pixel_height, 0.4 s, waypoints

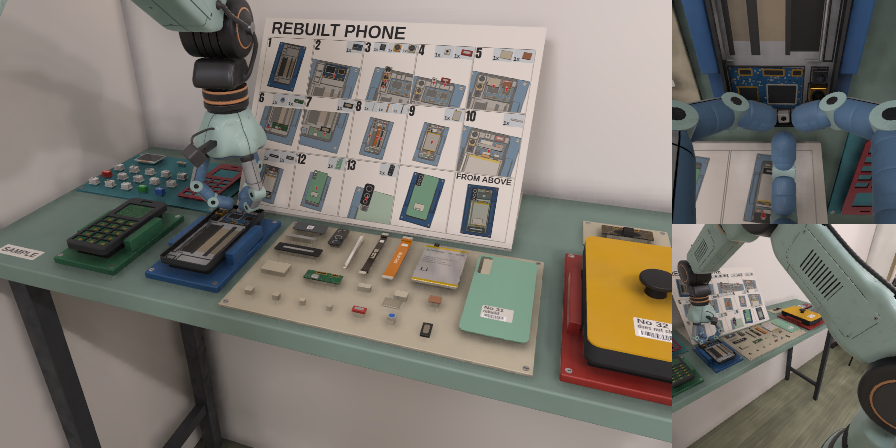R -150 368 731, 0 100 1, -63 -1 77, 13, tips 0 -15 132, 13 8 133, -13 7 133. Camera 397, -1 48 88, 100 2 0

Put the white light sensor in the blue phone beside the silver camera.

R238200038t500499500i500499500m500500500
